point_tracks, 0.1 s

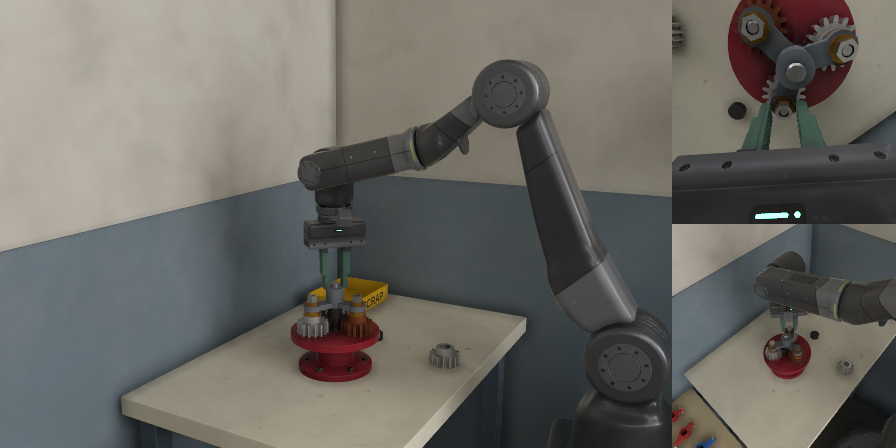R -2 111 1343, 1 98 21, -96 7 -28, 26. Base. Camera 1347, -1 -98 -21
0: (333.5, 219.9, 1.317)
1: (345.4, 279.7, 1.349)
2: (322.5, 281.9, 1.337)
base: (0.000, 0.000, 0.000)

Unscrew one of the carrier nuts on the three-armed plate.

0: (333.4, 219.7, 1.318)
1: (345.8, 281.1, 1.340)
2: (322.3, 280.1, 1.347)
